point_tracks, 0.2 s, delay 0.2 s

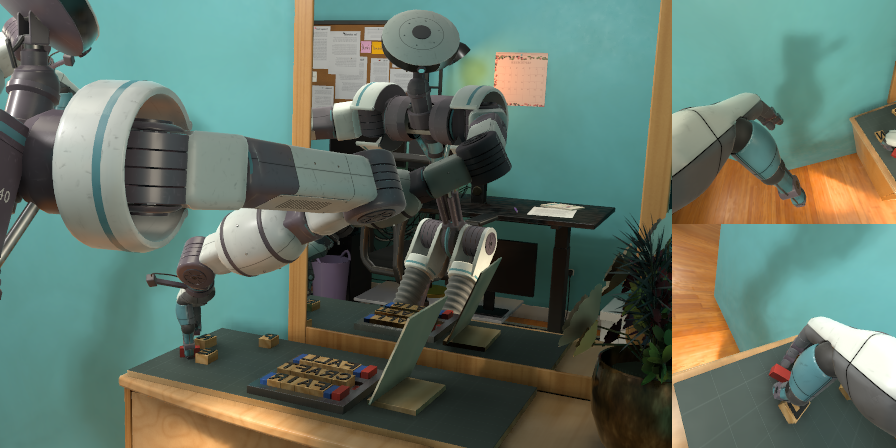R -332 277 1886, -2 98 18, -17 -18 97, 17, tips 22 30 153, 23 81 155, 9 54 93. L -601 -184 1879, -3 98 17, -25 16 -95, 119, tips 22 14 152, 30 -130 154, 6 -130 154. Camera 649, 3 -98 -17
0: (188.0, 293.8, 1.864)
1: (188.4, 347.7, 1.868)
2: (188.3, 342.5, 1.903)
3: (0.022, 0.030, 0.153)
4: (0.023, 0.081, 0.155)
5: (0.009, 0.054, 0.093)
10: (67.2, 87.8, 1.859)
11: (50.8, 143.8, 1.813)
12: (85.2, 139.7, 1.945)
13: (0.022, 0.014, 0.152)
14: (0.030, -0.130, 0.154)
15: (0.006, -0.130, 0.154)

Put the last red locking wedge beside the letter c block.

0: (188.1, 294.4, 1.865)
1: (188.4, 347.4, 1.874)
2: (188.4, 343.9, 1.898)
3: (0.021, 0.038, 0.153)
4: (0.025, 0.071, 0.155)
10: (67.1, 87.9, 1.859)
11: (50.7, 143.8, 1.813)
12: (85.2, 139.7, 1.945)
